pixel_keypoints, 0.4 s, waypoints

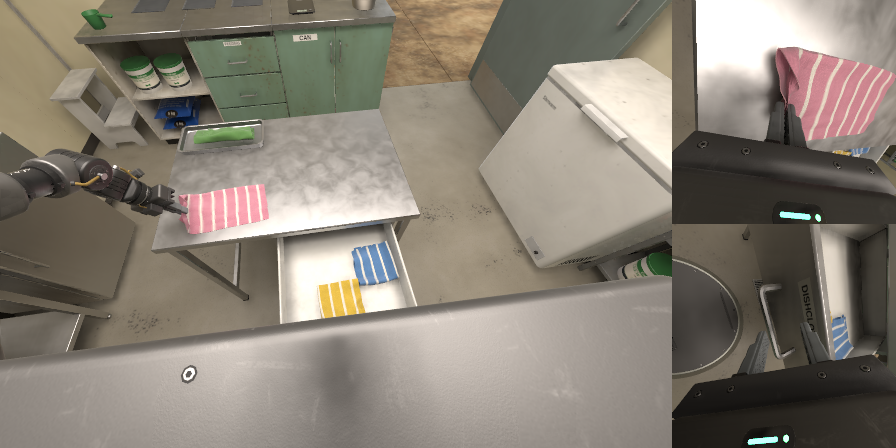R 69 364 659, -35 -17 92, -11 -97 -22, 45. L -510 -44 783, 31 29 91, 92 -32 -21, 3. Base. Head -7 60. Camera 1535, 0 -50 -87

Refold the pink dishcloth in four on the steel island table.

R547745500 L306464515345482513343484511 B500500500
